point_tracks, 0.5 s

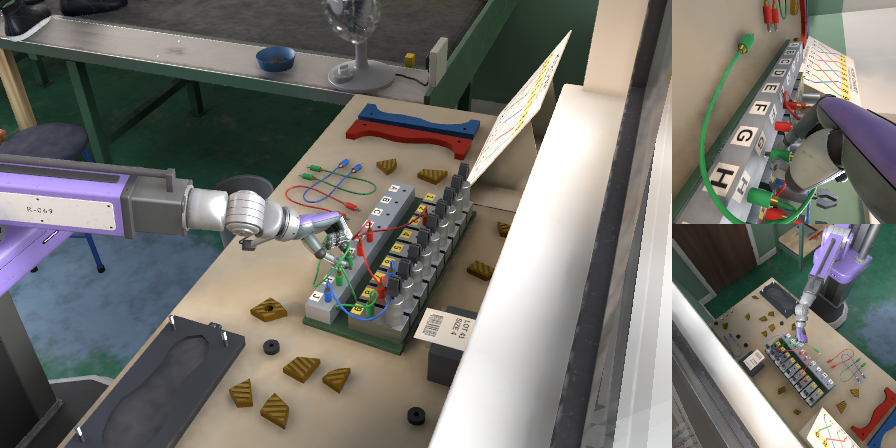R 19 69 1371, 67 73 13, 51 -58 63, 0, tips 14 38 121, 16 62 122, 7 33 71, -8 29 65, -17 31 58. Base. Camera 962, -4 -79 -61
0: (303.3, 212.9, 1.355)
1: (342.2, 261.4, 1.365)
2: (347.4, 255.1, 1.377)
3: (0.014, 0.038, 0.121)
4: (0.016, 0.062, 0.122)
5: (0.007, 0.033, 0.071)
6: (-0.008, 0.029, 0.065)
7: (-0.017, 0.031, 0.058)
base: (0.000, 0.000, 0.000)

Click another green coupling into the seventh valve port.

0: (304.0, 214.9, 1.356)
1: (342.8, 263.4, 1.366)
2: (347.9, 257.1, 1.379)
3: (0.019, 0.054, 0.114)
4: (0.019, 0.044, 0.116)
5: (0.007, 0.033, 0.070)
6: (-0.008, 0.029, 0.063)
7: (-0.017, 0.031, 0.059)
